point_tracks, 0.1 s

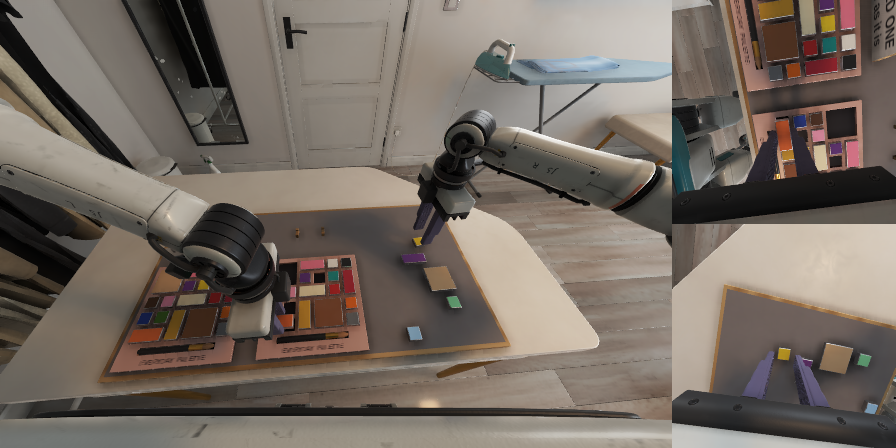R 218 21 561, 0 64 77, 16 75 -64, 36. L -113 184 430, 0 65 76, -8 -76 64, 24. Base. Head 0 50. Camera 1304, 0 -64 -77
0: (438.6, 196.3, 0.470)
1: (417.5, 223.0, 0.579)
2: (426.6, 240.5, 0.544)
10: (260.1, 293.5, 0.338)
11: (277.1, 307.4, 0.444)
12: (275.1, 331.3, 0.416)
base: (0.000, 0.000, 0.000)
head: (0.001, 0.871)

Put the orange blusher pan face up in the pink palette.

0: (438.2, 198.4, 0.474)
1: (417.0, 224.5, 0.584)
2: (425.8, 242.0, 0.548)
10: (260.7, 294.6, 0.341)
11: (277.4, 309.6, 0.445)
12: (275.7, 330.2, 0.421)
